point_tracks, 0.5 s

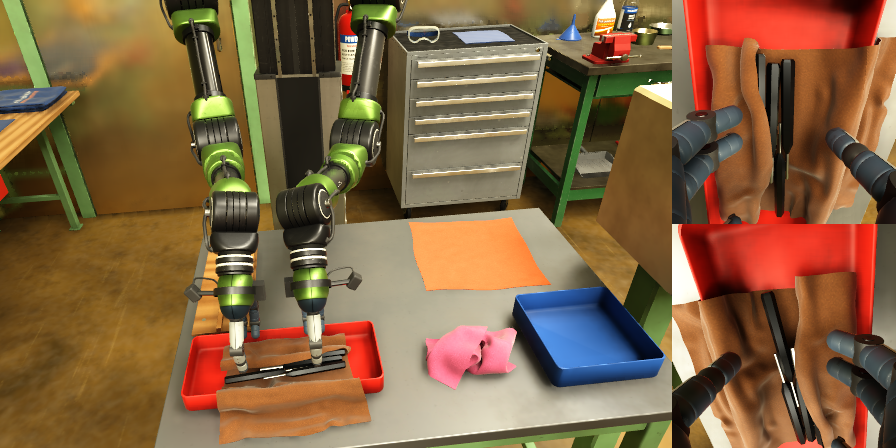R -156 212 858, 4 88 47, -3 -47 88, 64, tips 0 -41 146, 12 40 146, -12 40 147. L -36 203 865, 4 88 47, 9 46 -88, 63, tips 0 41 146, 12 -39 147, -12 -39 147. Base. Camera 1560, -4 -84 -54
0: (235.3, 288.9, 0.802)
1: (241.2, 363.4, 0.821)
2: (247.8, 329.8, 0.896)
3: (0.000, -0.041, 0.146)
4: (0.012, 0.040, 0.146)
5: (-0.012, 0.040, 0.147)
10: (309.7, 282.7, 0.809)
11: (315.8, 356.2, 0.829)
12: (313.0, 324.4, 0.902)
13: (0.000, 0.041, 0.146)
14: (0.012, -0.039, 0.147)
15: (-0.012, -0.039, 0.147)
base: (0.000, 0.000, 0.000)

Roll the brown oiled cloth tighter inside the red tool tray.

0: (233.3, 287.3, 0.812)
1: (239.9, 363.3, 0.831)
2: (246.5, 319.7, 0.920)
3: (0.000, -0.052, 0.146)
4: (0.012, 0.050, 0.146)
5: (-0.012, 0.050, 0.147)
10: (304.9, 280.7, 0.821)
11: (311.4, 355.8, 0.840)
12: (308.3, 314.1, 0.928)
13: (0.000, 0.051, 0.145)
14: (0.012, -0.050, 0.146)
15: (-0.012, -0.050, 0.146)
